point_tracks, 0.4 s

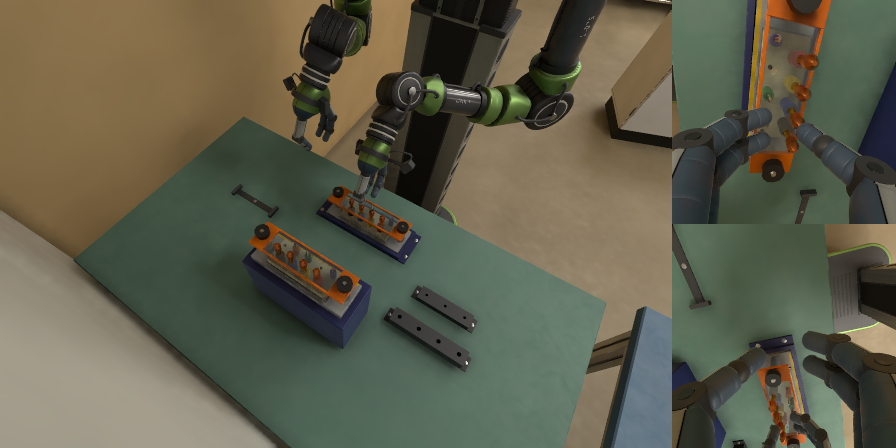R -49 -200 821, 2 52 85, 67 -64 38, 30, tips 0 -24 146, 12 23 146, -12 23 147. L 70 -67 806, -8 66 74, -50 62 -61, 21, tips 0 19 146, 12 -18 146, -12 -18 147. Base. Camera 763, -2 -53 -85
0: (310.1, 95.7, 0.719)
1: (306.8, 144.1, 0.812)
2: (321.4, 132.4, 0.831)
3: (0.000, -0.024, 0.146)
4: (0.012, 0.023, 0.146)
5: (-0.012, 0.023, 0.147)
10: (374.0, 151.5, 0.717)
11: (361.3, 198.9, 0.793)
12: (369.3, 189.0, 0.818)
13: (0.000, 0.019, 0.146)
14: (0.012, -0.018, 0.146)
15: (-0.012, -0.018, 0.147)
base: (0.000, 0.000, 0.000)

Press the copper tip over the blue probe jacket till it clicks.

0: (310.4, 95.6, 0.719)
1: (307.0, 144.0, 0.812)
2: (321.7, 132.4, 0.831)
4: (0.012, 0.024, 0.146)
5: (-0.012, 0.024, 0.147)
10: (373.3, 156.8, 0.732)
11: (360.8, 202.8, 0.808)
12: (368.7, 192.9, 0.833)
13: (0.000, 0.020, 0.146)
14: (0.012, -0.019, 0.146)
